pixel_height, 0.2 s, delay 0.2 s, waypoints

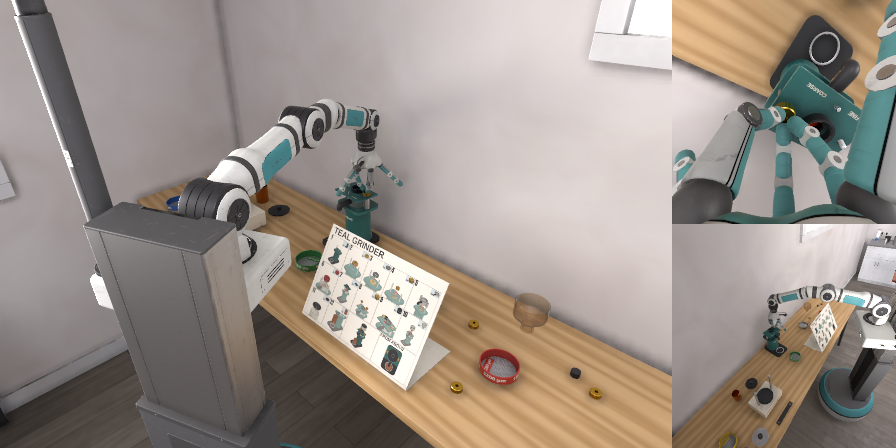R 80 742 1502, 0 100 0, -27 0 96, 6, tips 0 -11 146, 112 -37 129, 8 8 146, -7 9 146, -113 -37 129. Base. Camera 983, -2 51 86, 100 4 0

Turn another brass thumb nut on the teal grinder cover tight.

R365189235500536500499t500500500i501500500m498502500r500502501l500500500 B500500500
